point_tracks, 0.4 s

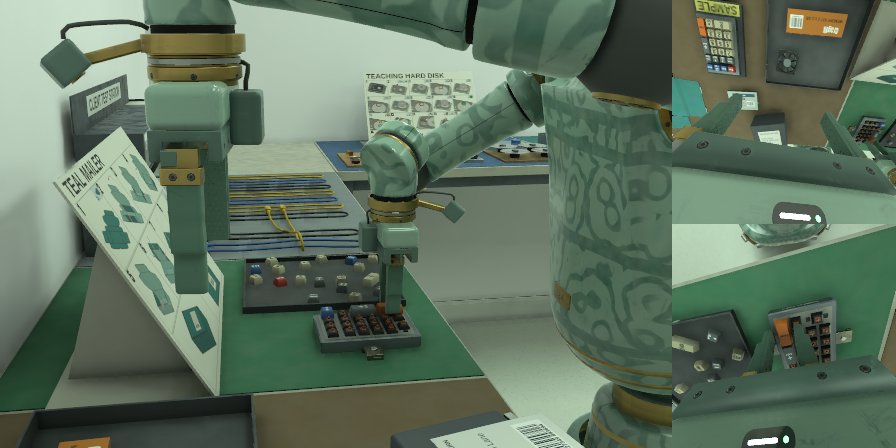R 77 108 975, -1 96 27, 15 27 -95, 28. L -96 17 502, 0 96 27, -3 -27 96, 110. Base. Camera 408, 0 -96 -27
0: (391.5, 217.3, 0.943)
1: (385.2, 292.4, 0.998)
2: (392.8, 304.9, 0.952)
10: (195.0, 79.4, 0.469)
11: (216.3, 222.2, 0.564)
12: (189.4, 276.6, 0.439)
base: (0.000, 0.000, 0.000)

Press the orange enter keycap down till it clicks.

0: (392.4, 211.8, 0.940)
1: (385.7, 286.9, 0.997)
2: (394.0, 300.4, 0.947)
